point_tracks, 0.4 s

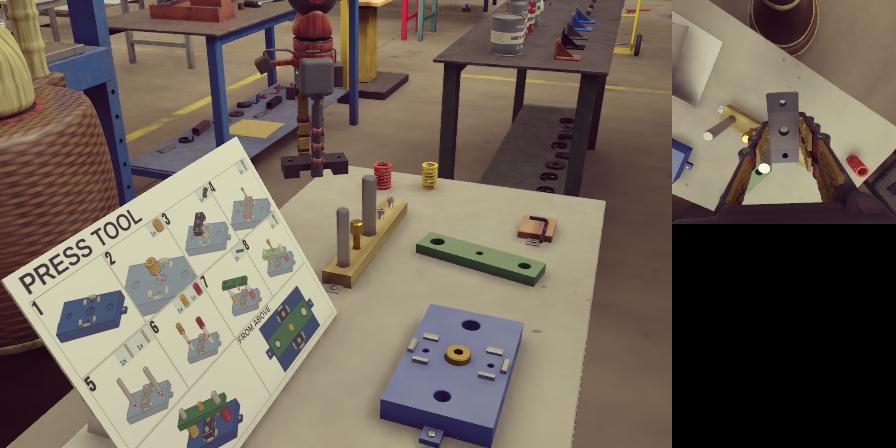R -37 -110 1159, 0 90 43, -20 -43 88, 43. Base. Camera 567, -1 -90 -44
0: (312.6, 89.4, 1.107)
1: (316.4, 164.9, 1.132)
2: (310.3, 152.4, 1.187)
base: (0.000, 0.000, 0.000)

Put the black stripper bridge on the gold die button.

0: (325.7, 87.5, 1.008)
1: (326.2, 169.6, 1.034)
2: (324.3, 158.0, 1.082)
